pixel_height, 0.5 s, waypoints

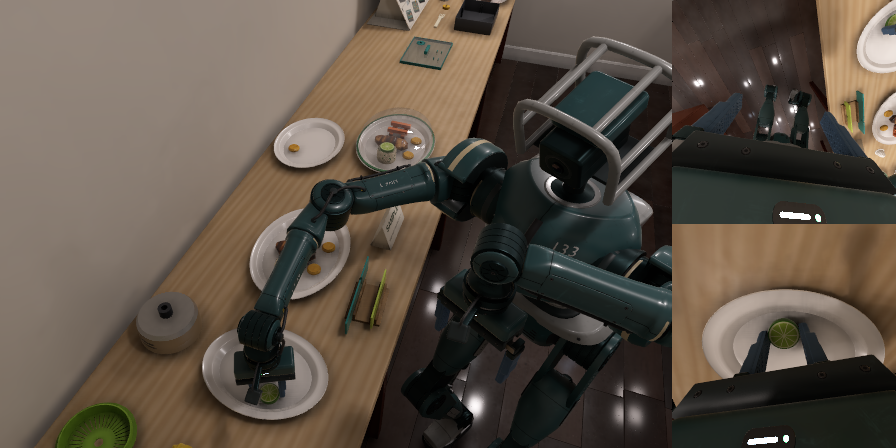R -133 1015 575, 0 100 1, -99 0 -12, 41. L 207 723 484, 0 100 0, -64 0 77, 110. Base. Camera 1039, 0 69 72, 100 0 0

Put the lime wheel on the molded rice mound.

R270338089500500500499 L470346316 B500500500
